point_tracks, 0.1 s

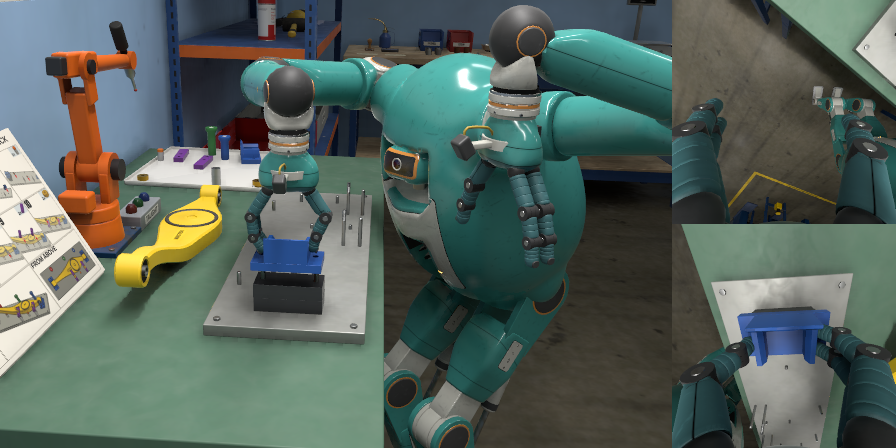R -75 28 1065, -3 94 35, -100 -5 5, 62, tips 0 -39 145, 12 40 147, -12 40 146. L 204 10 852, -2 94 35, -44 -32 84, 126, tips 0 75 145, 12 -74 147, -12 -74 147. Base. Camera 1330, 3 -94 -34
0: (287.7, 166.8, 1.023)
1: (313.2, 242.4, 1.063)
2: (261.3, 239.6, 1.067)
3: (0.000, -0.039, 0.145)
4: (0.012, 0.040, 0.147)
5: (-0.012, 0.040, 0.146)
10: (509.0, 136.8, 0.810)
11: (463.1, 212.7, 0.913)
12: (538.5, 252.0, 0.791)
13: (0.000, 0.075, 0.145)
14: (0.012, -0.074, 0.147)
15: (-0.012, -0.074, 0.147)
base: (0.000, 0.000, 0.000)

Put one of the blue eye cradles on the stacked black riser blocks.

0: (288.6, 167.5, 1.023)
1: (309.5, 242.8, 1.063)
2: (266.7, 240.5, 1.067)
3: (0.000, -0.010, 0.138)
4: (0.012, 0.016, 0.143)
5: (-0.012, 0.016, 0.142)
10: (508.8, 136.5, 0.810)
11: (462.9, 212.5, 0.913)
12: (538.3, 251.7, 0.791)
